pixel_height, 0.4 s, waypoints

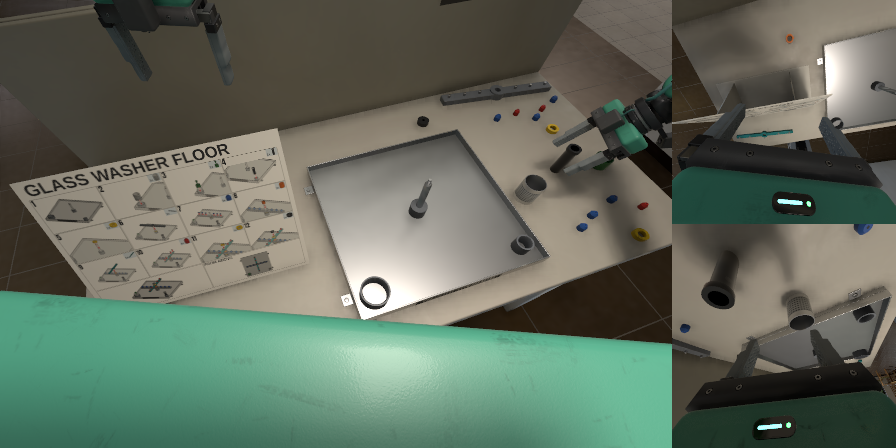R 521 529 483, -55 84 4, -6 0 -100, 76. L -213 268 400, 0 100 0, 100 0 -8, 110. Base. Head 4 60. Camera 647, 0 87 50, 100 0 0

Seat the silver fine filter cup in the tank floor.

R565174100500516510500 L184071379500500500500 B500500500
